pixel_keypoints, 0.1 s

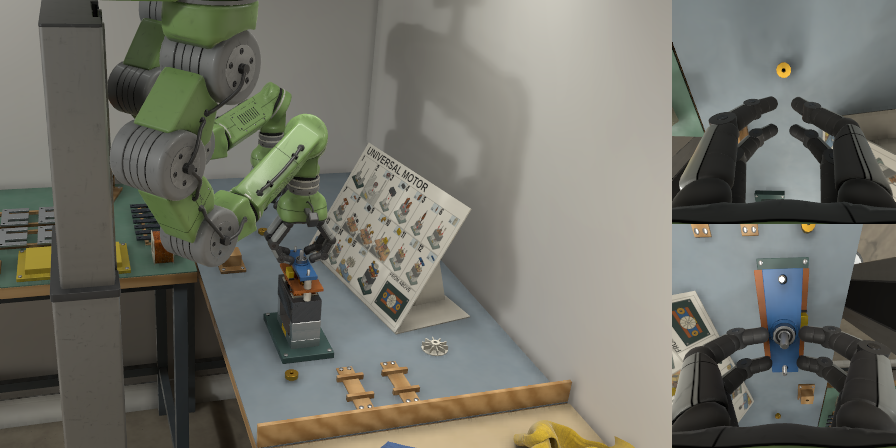R -72 70 1599, -7 91 42, -95 7 -30, 29, tips 18 -22 130, 18 22 130, -18 22 130, -18 -22 131. L -165 -55 2002, -7 91 41, 95 -7 30, 14, tips 18 15 147, 18 -15 146, -18 -15 147, -18 15 147. Base. Camera 1703, 7 -91 -42

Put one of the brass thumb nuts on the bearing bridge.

R466452494t500500500i500500500m500500500r500500500 L437398506441465505431467506t500500500i500500501m500500500r500500500
